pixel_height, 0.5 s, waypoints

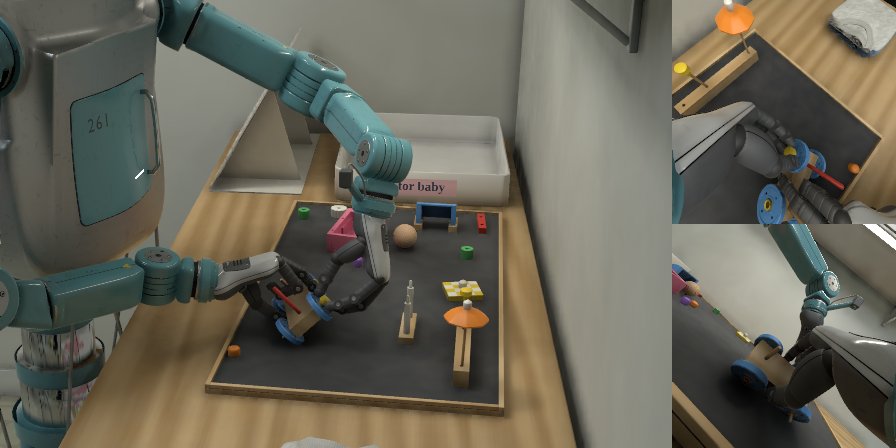R -49 740 1532, 69 72 10, 71 -70 10, 26, tips 15 20 124, 15 77 125, 6 45 63. L -2 710 1497, -73 68 -9, -65 -64 41, 11, tips 15 -32 124, 24 -57 125, 6 -59 125. Base. Camera 791, 0 37 93, 100 -1 0

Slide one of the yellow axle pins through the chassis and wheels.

R297306048500500500485t502516497i502478495m500500500 L328297080500500500512t500507500i500491500m500491500 B500500500
